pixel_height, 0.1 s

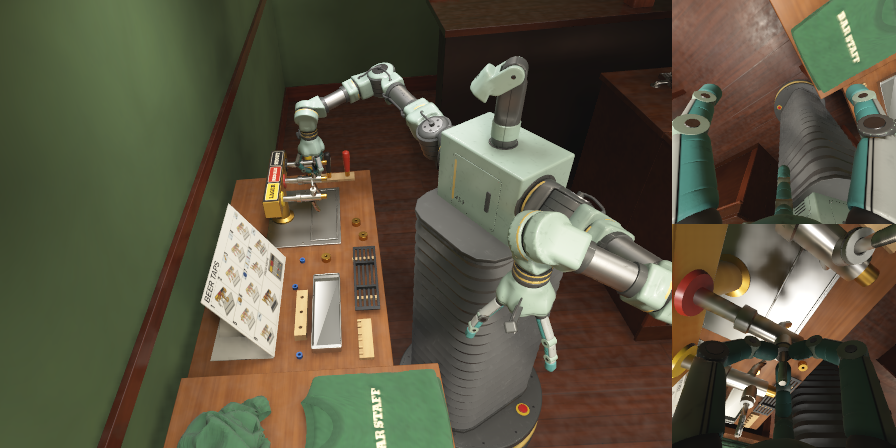R -161 992 1469, 0 100 0, 100 0 2, 15, tips 0 -16 132, 13 7 132, -13 7 132. L 273 753 547, 0 100 0, -100 0 3, 142, tips 0 82 147, 71 -41 147, -71 -41 147. Base. Camera 1204, -5 65 76, 100 8 0

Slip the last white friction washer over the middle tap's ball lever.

R313171211500500500485t500501500i498499499m502500499 L515330451500500500500 B500500500
